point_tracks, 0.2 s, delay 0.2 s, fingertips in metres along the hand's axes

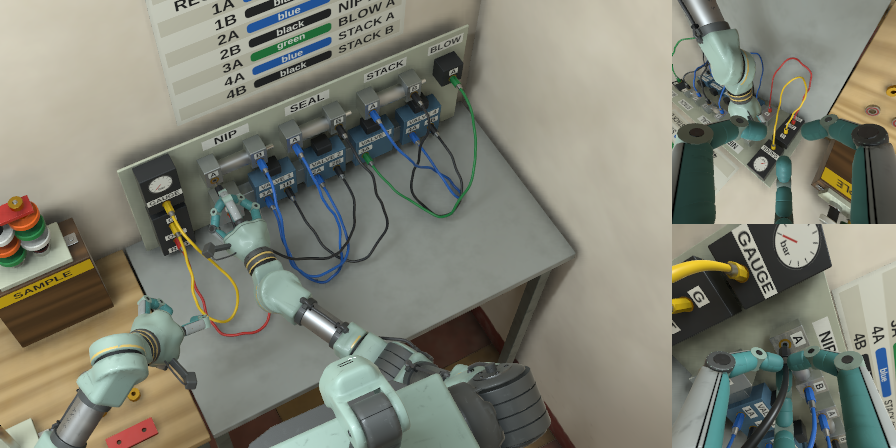R -222 -53 1832, -48 -76 43, 72 -63 -31, 5, tips 0 -10 133, 11 6 133, -8 5 133. L -269 173 1610, 23 -14 96, -25 95 20, 42, tips 0 29 133, 25 -14 132, -25 -15 133. Base. Camera 1761, -1 -51 -86
0: (249.4, 243.0, 1.780)
1: (218.3, 200.2, 1.835)
2: (226.9, 192.1, 1.828)
3 thumb: (0.000, -0.010, 0.133)
4 index: (0.011, 0.006, 0.133)
5 middle: (-0.008, 0.005, 0.133)
10: (151.0, 340.5, 1.495)
11: (176.4, 338.7, 1.616)
12: (184.2, 305.9, 1.604)
13 thumb: (0.000, 0.029, 0.133)
14 index: (0.025, -0.014, 0.132)
15 middle: (-0.025, -0.015, 0.133)
base: (0.000, 0.000, 0.000)

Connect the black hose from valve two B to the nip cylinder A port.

0: (247.6, 239.1, 1.784)
1: (216.3, 196.6, 1.839)
2: (225.1, 188.3, 1.831)
3 thumb: (0.000, 0.006, 0.120)
4 index: (-0.011, -0.007, 0.113)
5 middle: (0.013, -0.007, 0.113)
10: (151.0, 340.4, 1.495)
11: (176.4, 338.8, 1.616)
12: (184.3, 305.8, 1.604)
15 middle: (-0.025, -0.015, 0.132)
